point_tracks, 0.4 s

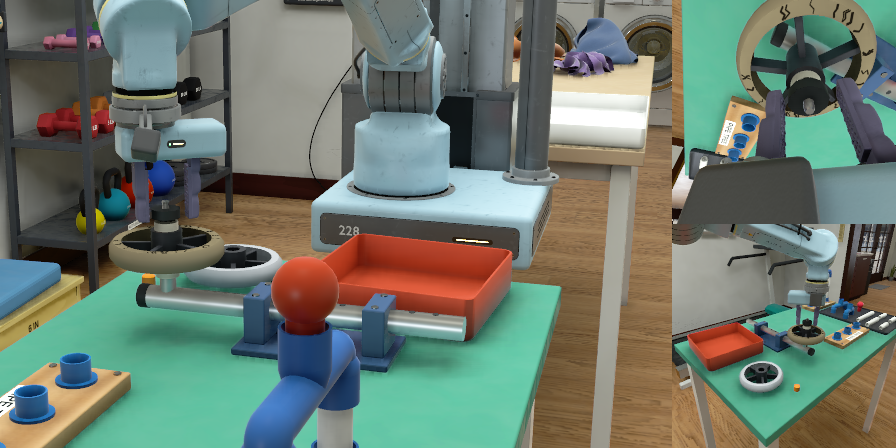R -190 -15 1132, -2 96 27, 93 -9 36, 39. Camera 1198, 1 -97 -26
0: (143.7, 89.7, 1.099)
1: (118.2, 210.3, 1.121)
2: (175.9, 205.5, 1.142)

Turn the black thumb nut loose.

0: (147.0, 87.2, 1.114)
1: (143.1, 202.7, 1.151)
2: (158.8, 205.3, 1.142)
